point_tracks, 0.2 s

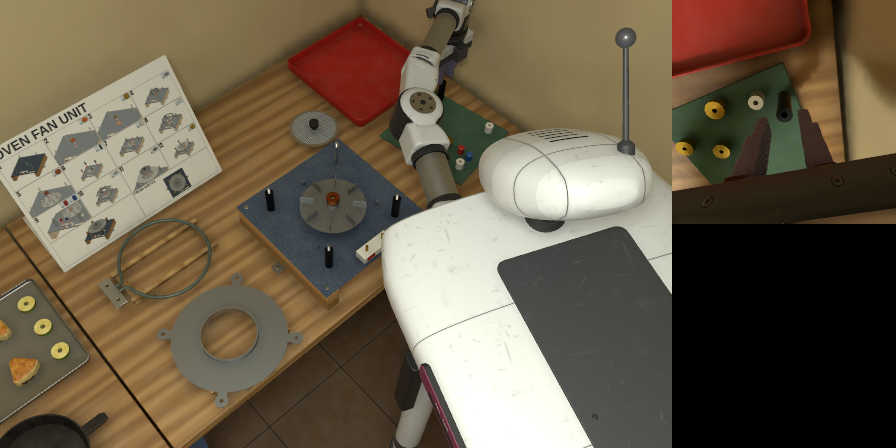R 267 -367 1732, 0 56 83, 75 -55 37, 29. Base. Camera 1311, 0 -56 -83
0: (450.0, 36.3, 1.633)
1: (436.4, 79.0, 1.723)
2: (450.1, 69.7, 1.741)
base: (0.000, 0.000, 0.000)

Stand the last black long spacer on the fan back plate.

0: (449.5, 38.8, 1.640)
1: (436.0, 81.2, 1.730)
2: (449.7, 71.9, 1.748)
